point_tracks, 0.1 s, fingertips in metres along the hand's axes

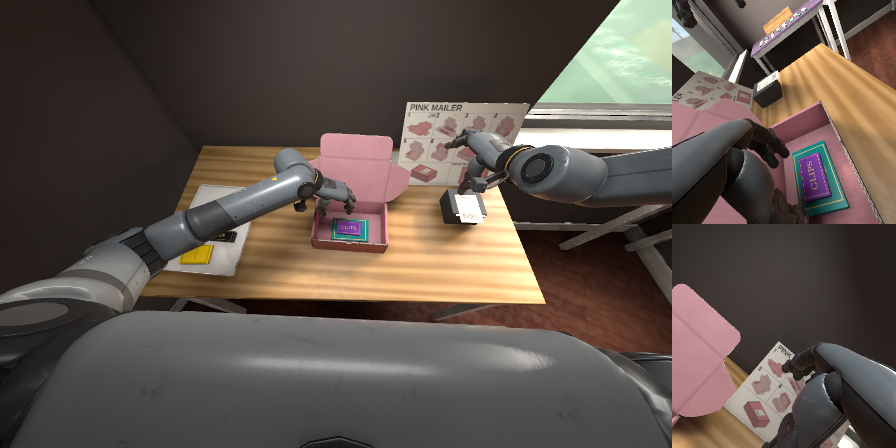R 292 -137 534, -2 19 98, -7 -98 19, 96, tips 17 -13 122, 29 105 124, 6 107 124, -18 107 121. L -2 -42 703, -1 49 87, -98 17 -11, 60, tips 17 -10 124, 27 -87 125, 6 -85 125, -16 -86 121. Base. Head 3 61. Camera 1540, 0 -48 -88
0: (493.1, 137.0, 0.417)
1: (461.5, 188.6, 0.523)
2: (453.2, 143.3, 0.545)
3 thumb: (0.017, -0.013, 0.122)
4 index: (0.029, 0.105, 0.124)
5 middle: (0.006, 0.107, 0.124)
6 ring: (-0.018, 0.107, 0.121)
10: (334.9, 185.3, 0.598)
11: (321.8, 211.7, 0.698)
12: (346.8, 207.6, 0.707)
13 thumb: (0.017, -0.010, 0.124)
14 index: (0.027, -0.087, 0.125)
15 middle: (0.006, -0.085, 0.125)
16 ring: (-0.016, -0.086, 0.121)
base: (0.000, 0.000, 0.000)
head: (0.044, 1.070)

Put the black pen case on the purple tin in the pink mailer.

0: (492.9, 137.0, 0.416)
1: (461.5, 188.6, 0.523)
2: (453.2, 143.2, 0.545)
4 index: (0.029, 0.106, 0.123)
10: (313.8, 185.7, 0.596)
11: (305.3, 214.0, 0.693)
12: (327.3, 206.3, 0.708)
13 thumb: (0.017, -0.012, 0.124)
14 index: (0.027, -0.083, 0.125)
15 middle: (0.006, -0.081, 0.125)
16 ring: (-0.016, -0.083, 0.121)
